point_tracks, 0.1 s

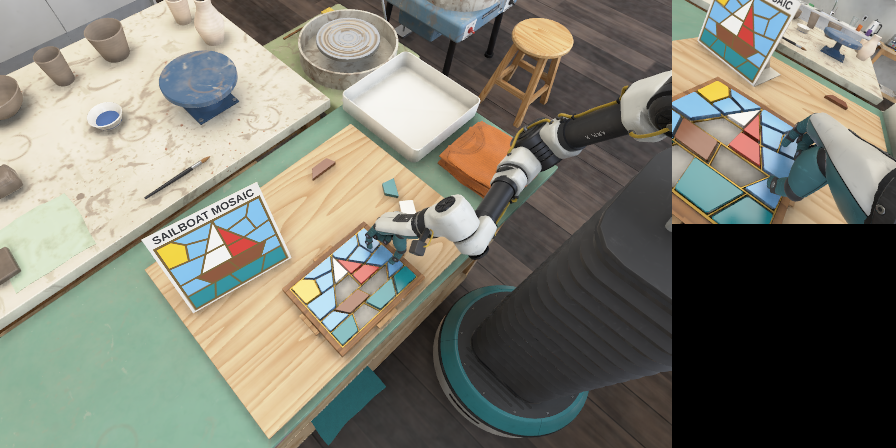R 107 66 955, -18 66 73, -78 -54 30, 32, tips 15 14 124, 15 77 126, 7 44 67, -10 41 59, -22 40 54. Base. Camera 924, -1 -49 -87
0: (394.4, 216.8, 0.868)
1: (388.9, 257.0, 0.947)
2: (371.1, 244.7, 0.963)
3: (0.015, 0.014, 0.124)
4: (0.015, 0.077, 0.126)
5: (0.007, 0.044, 0.067)
6: (-0.010, 0.041, 0.059)
7: (-0.022, 0.040, 0.054)
base: (0.000, 0.000, 0.000)

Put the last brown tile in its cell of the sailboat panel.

0: (392.0, 211.9, 0.863)
1: (386.5, 251.9, 0.944)
2: (369.3, 239.8, 0.959)
3: (0.015, 0.016, 0.124)
5: (0.007, 0.044, 0.072)
6: (-0.010, 0.040, 0.064)
7: (-0.021, 0.039, 0.058)
